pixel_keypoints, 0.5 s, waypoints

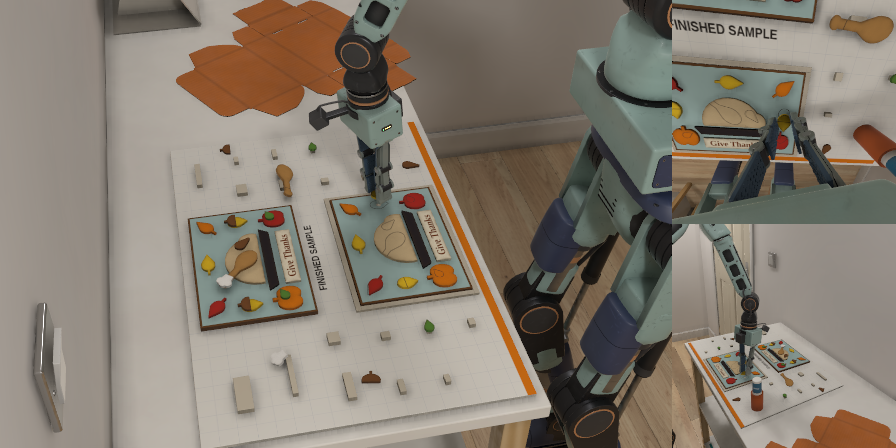R 69 -64 1526, 11 71 70, -51 -56 65, 22. Base. Camera 1018, -1 -75 -66

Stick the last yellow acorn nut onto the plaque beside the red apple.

R533362503545454505534437502 B500500500
